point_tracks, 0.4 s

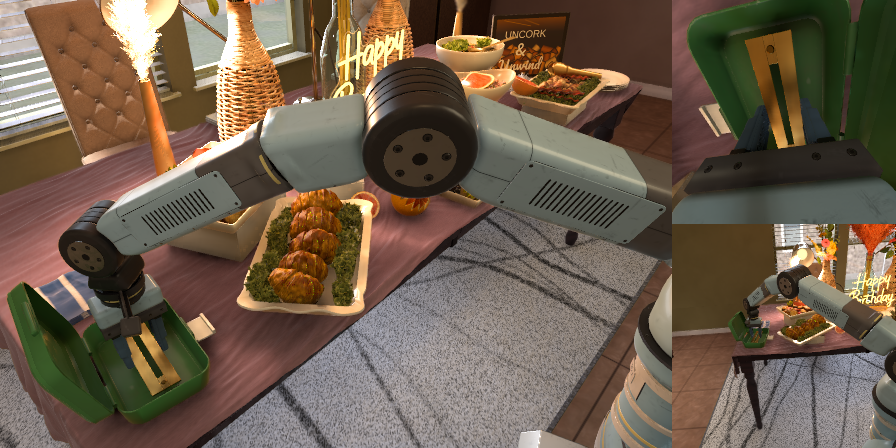R -311 203 783, 3 82 57, -78 37 -50, 45. Camera 644, -3 -82 -57
0: (122.9, 293.5, 0.715)
1: (162.8, 338.3, 0.799)
2: (123.3, 358.6, 0.766)

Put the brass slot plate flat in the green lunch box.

0: (128.5, 306.3, 0.730)
1: (164.2, 350.4, 0.812)
2: (131.4, 367.7, 0.784)
